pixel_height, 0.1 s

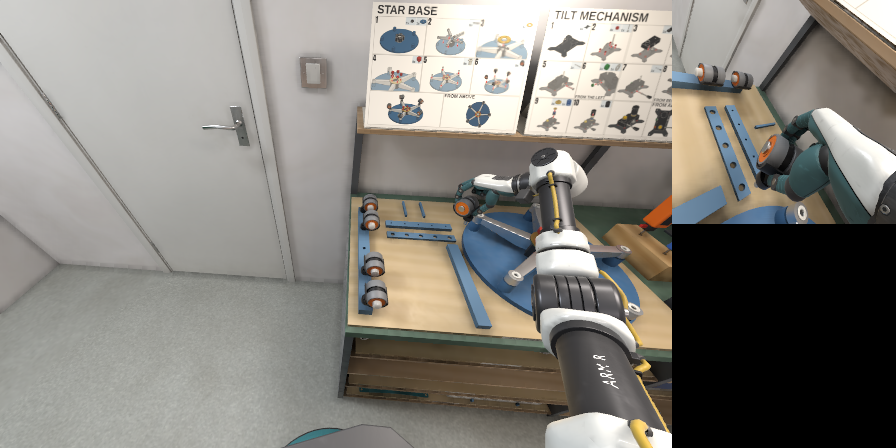R 414 434 573, -16 97 20, -57 -26 78, 46, tips 13 16 124, 21 77 125, 7 77 125, -10 43 56, -22 42 51. Base. Head -13 35. Camera 608, 2 67 74, 100 -2 0

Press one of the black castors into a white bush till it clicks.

R467204175500500500485t508557472i499467489m498468487r500500500l501499500 B486460520
